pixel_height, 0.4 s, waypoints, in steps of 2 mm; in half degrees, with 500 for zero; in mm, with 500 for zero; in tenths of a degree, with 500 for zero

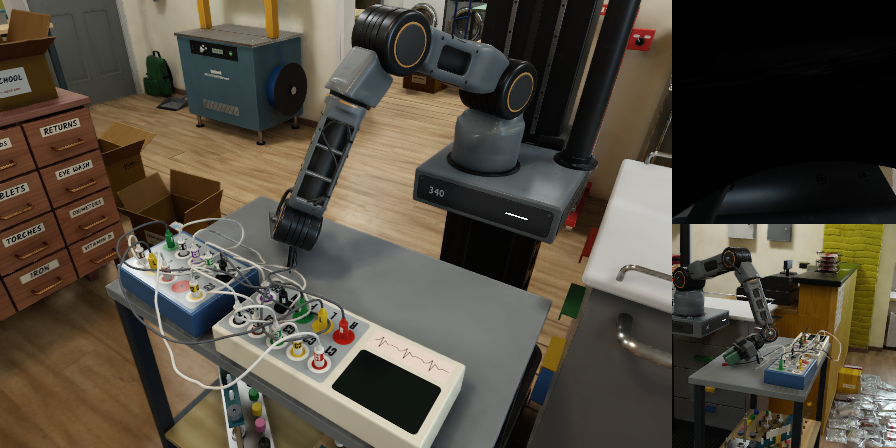R -91 505 824, -14 46 88, -99 0 -16, 21. Base. Camera 1372, 0 53 85, 100 -1 0

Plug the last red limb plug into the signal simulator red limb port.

R291219433500500500487
